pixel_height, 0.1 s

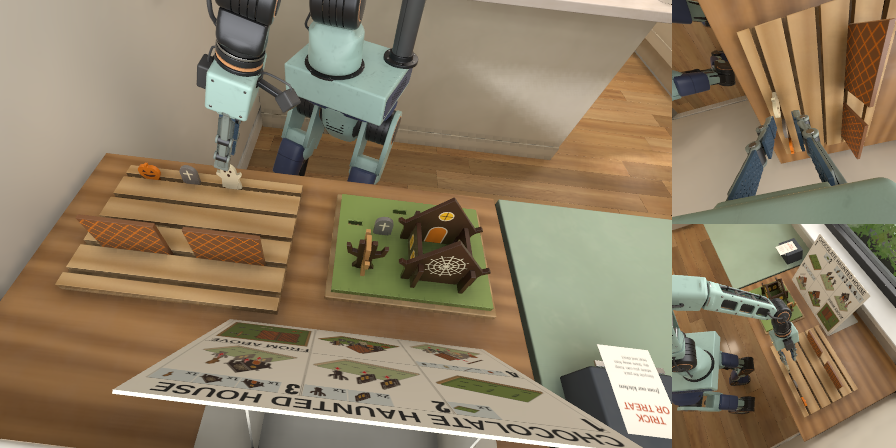R -168 432 457, -29 96 4, -10 1 -100, 30. Camera 545, 5 81 58, 100 -7 0

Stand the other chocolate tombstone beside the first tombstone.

R201149103500500502500
